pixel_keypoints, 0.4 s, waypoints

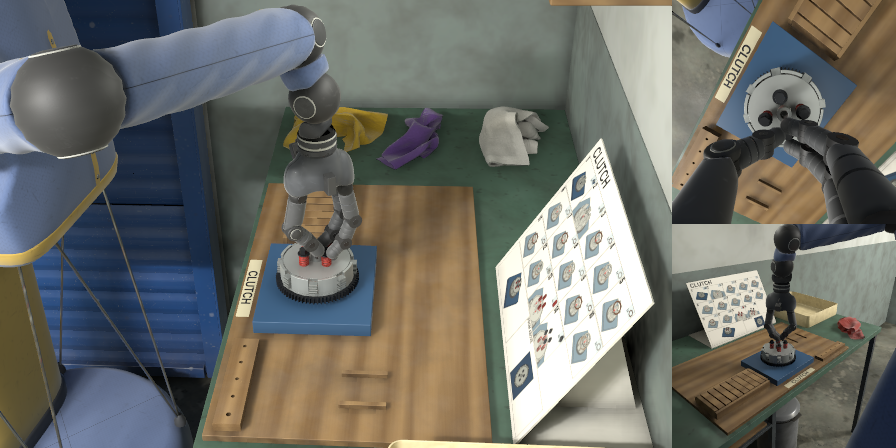R -22 34 1534, 4 83 55, 90 -27 34, 0, tips 0 -10 175, 15 5 176, -15 11 178. Base. Camera 1805, -3 -83 -56

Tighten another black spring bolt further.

R483430498476527499496523498t500491501i500513502m500507500 B500500500
